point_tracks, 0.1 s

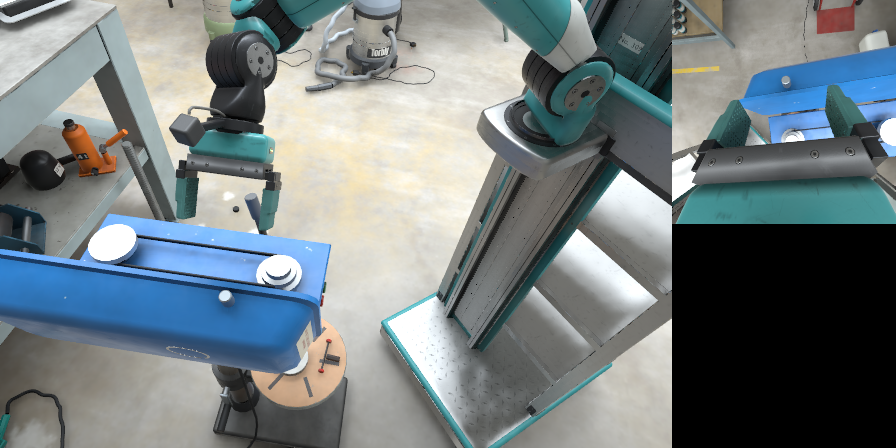R -139 -13 557, -13 98 12, -99 -14 7, 94. Camera 1669, 3 -62 -78
0: (235.3, 117.8, 0.543)
1: (269.4, 219.2, 0.553)
2: (182.5, 207.1, 0.561)

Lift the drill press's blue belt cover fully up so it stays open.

0: (236.3, 108.6, 0.542)
1: (270.8, 210.4, 0.552)
2: (183.7, 198.6, 0.560)
